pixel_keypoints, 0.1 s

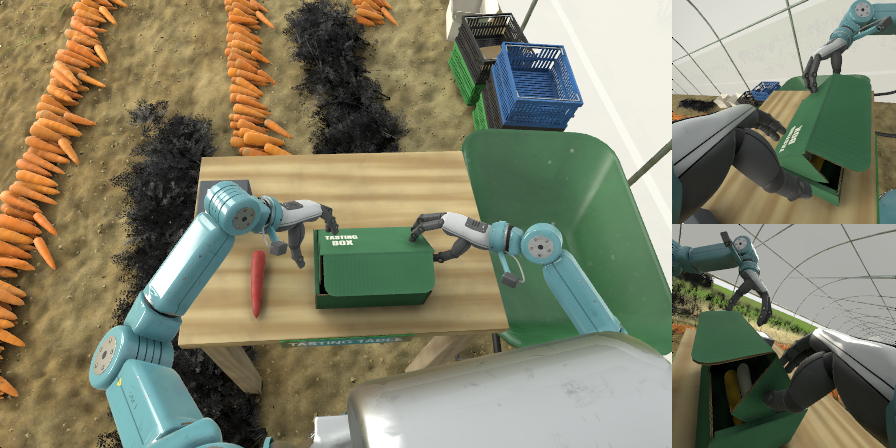R 185 47 879, -60 43 67, -65 -75 -11, 42, tips 16 18 124, 21 76 125, 4 75 125. L -38 41 830, 24 67 70, -62 66 -42, 82, tips 15 1 124, 21 -96 126, 4 -94 125. Base. Camera 929, 4 -50 -86

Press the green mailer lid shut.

R633496501594545500579520502t499503500i500497499m500500501 L477458496483559467506503499t500501500i500500500m500499500 B500500500
